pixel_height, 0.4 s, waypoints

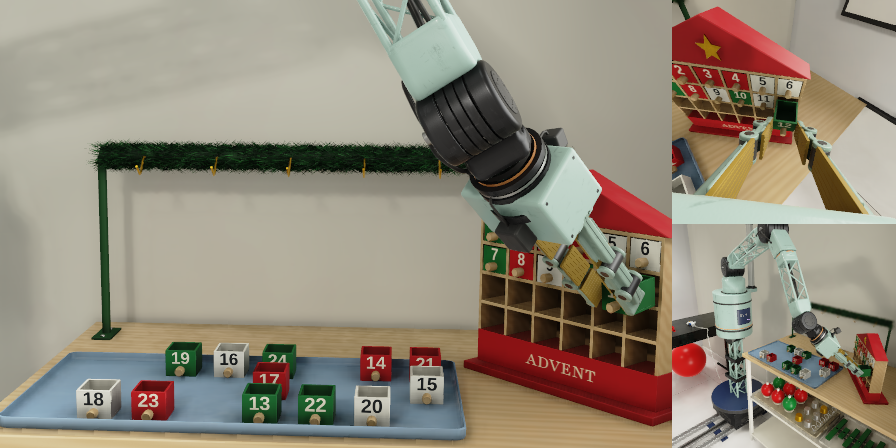R 337 271 1259, 59 66 48, 63 1 -78, 43. Base. Camera 448, 0 15 99, 100 -1 0

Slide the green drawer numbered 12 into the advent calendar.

R614286178497500503490 B500500500
